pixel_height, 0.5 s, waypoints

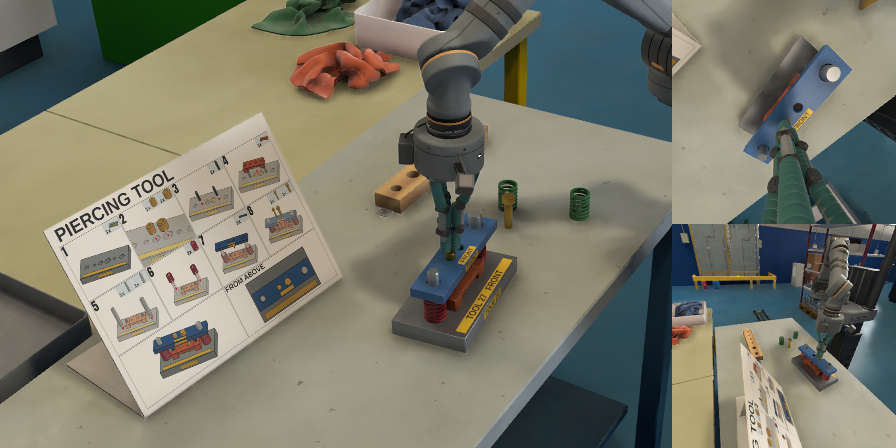R 95 954 1376, -2 100 2, 62 0 79, 2. Base. Camera 1081, -4 55 83, 100 8 0

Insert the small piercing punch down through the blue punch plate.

R448253106500500500498 B500500500
